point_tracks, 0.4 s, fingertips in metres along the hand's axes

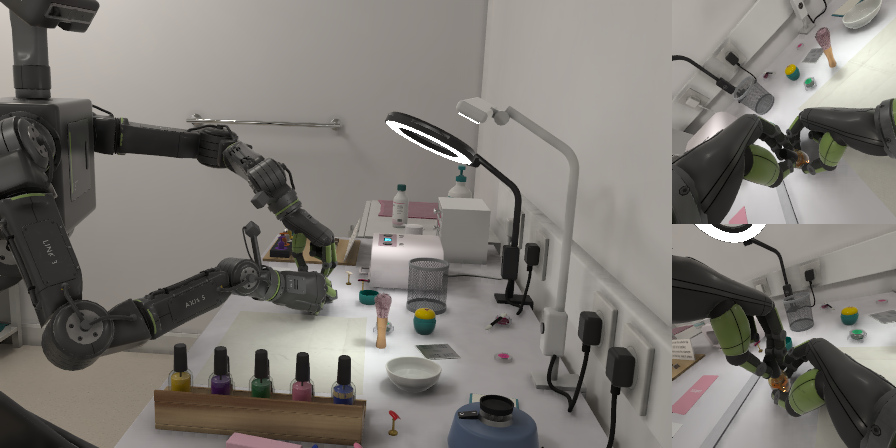R -46 148 1387, 13 40 91, 99 -9 -11, 23, tips 15 28 124, 23 68 126, 6 65 125, -10 43 56, -22 42 51. L -47 108 1389, -3 97 22, -98 -8 20, 7, tips 18 -37 123, 23 -62 125, 5 -55 123, -9 -41 57, -21 -41 52. Base. Camera 455, 3 -98 -21
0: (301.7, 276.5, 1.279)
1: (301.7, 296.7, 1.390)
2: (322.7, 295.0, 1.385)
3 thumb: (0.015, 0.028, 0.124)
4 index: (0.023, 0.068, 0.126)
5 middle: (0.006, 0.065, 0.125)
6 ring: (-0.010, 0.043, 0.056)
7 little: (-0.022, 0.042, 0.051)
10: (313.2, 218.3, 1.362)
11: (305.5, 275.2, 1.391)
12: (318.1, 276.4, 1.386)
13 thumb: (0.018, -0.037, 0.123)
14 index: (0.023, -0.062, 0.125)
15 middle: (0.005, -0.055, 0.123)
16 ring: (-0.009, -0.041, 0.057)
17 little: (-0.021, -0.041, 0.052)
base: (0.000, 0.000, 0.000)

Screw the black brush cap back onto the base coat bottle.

0: (301.7, 277.0, 1.279)
1: (305.1, 297.0, 1.390)
2: (319.0, 295.9, 1.387)
3 thumb: (0.015, 0.057, 0.113)
4 index: (0.021, 0.048, 0.119)
5 middle: (0.006, 0.053, 0.120)
7 little: (-0.021, 0.041, 0.052)
10: (313.7, 218.6, 1.363)
11: (309.3, 274.9, 1.397)
12: (315.5, 277.3, 1.382)
13 thumb: (0.014, -0.053, 0.117)
14 index: (0.022, -0.050, 0.122)
15 middle: (0.006, -0.053, 0.122)
16 ring: (-0.010, -0.041, 0.057)
17 little: (-0.021, -0.042, 0.051)
